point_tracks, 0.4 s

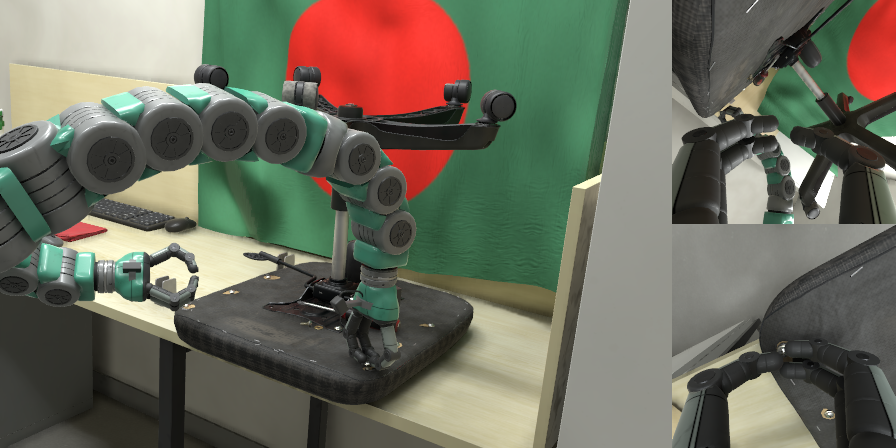R 57 236 1209, -7 97 24, -55 -24 80, 0, tips 0 -10 127, 12 9 128, -12 3 127. L -253 95 1336, 97 1 23, -11 -86 50, 11, tips 0 15 130, 12 -13 131, -12 -14 131. Camera 591, 7 -97 -25
0: (375.8, 296.9, 1.180)
1: (373.1, 367.3, 1.201)
2: (366.0, 362.5, 1.217)
3: (0.000, -0.010, 0.127)
4: (0.012, 0.009, 0.128)
5: (-0.012, 0.003, 0.127)
10: (129.8, 275.4, 1.309)
11: (197.3, 267.3, 1.344)
12: (197.6, 282.4, 1.328)
13: (0.000, 0.015, 0.130)
14: (0.012, -0.013, 0.131)
15: (-0.012, -0.014, 0.131)

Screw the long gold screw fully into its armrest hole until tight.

0: (376.4, 299.2, 1.175)
1: (368.0, 369.7, 1.195)
2: (372.5, 365.0, 1.213)
3: (0.000, -0.009, 0.128)
4: (0.012, 0.005, 0.129)
5: (-0.012, 0.004, 0.129)
10: (129.8, 275.4, 1.309)
11: (197.3, 267.4, 1.344)
12: (197.6, 282.4, 1.328)
14: (0.012, -0.014, 0.131)
